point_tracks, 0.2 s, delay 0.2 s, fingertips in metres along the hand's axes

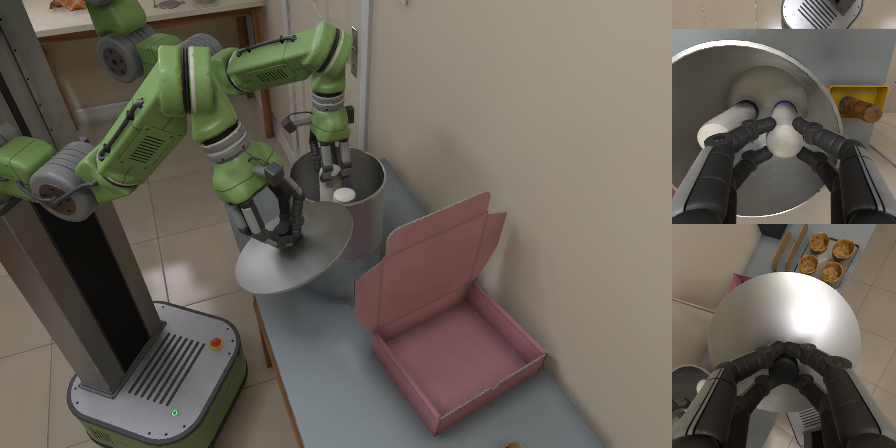R -73 14 740, 42 73 54, -64 66 -40, 0, tips 20 -5 144, 18 6 145, -18 5 145, -18 -6 145. L -13 -110 1030, 1 73 68, -33 -64 69, 17, tips 20 16 145, 18 -16 146, -18 -20 145, -18 22 146. Base. Camera 881, -1 -73 -68
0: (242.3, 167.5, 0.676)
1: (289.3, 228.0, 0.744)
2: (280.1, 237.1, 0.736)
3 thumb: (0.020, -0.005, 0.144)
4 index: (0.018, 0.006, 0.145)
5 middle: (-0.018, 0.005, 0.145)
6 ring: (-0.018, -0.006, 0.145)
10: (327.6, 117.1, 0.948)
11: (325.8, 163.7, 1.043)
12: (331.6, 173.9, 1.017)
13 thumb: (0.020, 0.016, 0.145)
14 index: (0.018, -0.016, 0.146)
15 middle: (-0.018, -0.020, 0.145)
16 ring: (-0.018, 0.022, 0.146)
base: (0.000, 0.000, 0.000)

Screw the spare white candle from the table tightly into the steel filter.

0: (243.3, 167.3, 0.676)
1: (290.1, 227.9, 0.745)
2: (280.8, 237.0, 0.737)
3 thumb: (0.019, 0.016, 0.131)
4 index: (0.018, -0.027, 0.122)
5 middle: (-0.018, -0.028, 0.122)
6 ring: (-0.018, 0.029, 0.121)
10: (328.9, 117.0, 0.950)
11: (332.5, 165.6, 1.039)
12: (327.3, 171.3, 1.025)
13 thumb: (0.018, -0.004, 0.135)
14 index: (0.019, 0.016, 0.127)
15 middle: (-0.018, 0.012, 0.130)
16 ring: (-0.018, -0.013, 0.129)
